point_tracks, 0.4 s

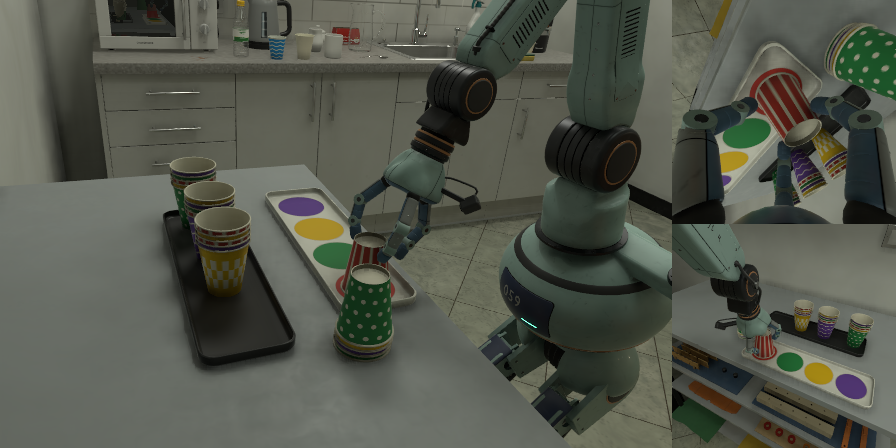R 68 32 808, -43 88 20, -76 -24 -61, 68, tips 0 -42 147, 37 21 146, -36 21 147. Base. Camera 1306, 7 -89 -44
0: (417.2, 172.4, 0.785)
1: (400.2, 250.0, 0.835)
2: (358.9, 237.5, 0.782)
3: (0.000, -0.042, 0.147)
4: (0.037, 0.021, 0.146)
5: (-0.036, 0.021, 0.147)
base: (0.000, 0.000, 0.000)

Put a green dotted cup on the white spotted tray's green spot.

0: (421.3, 145.5, 0.739)
1: (404.2, 229.3, 0.791)
2: (361.9, 216.7, 0.732)
3: (0.000, -0.044, 0.147)
4: (0.038, 0.022, 0.146)
5: (-0.037, 0.022, 0.146)
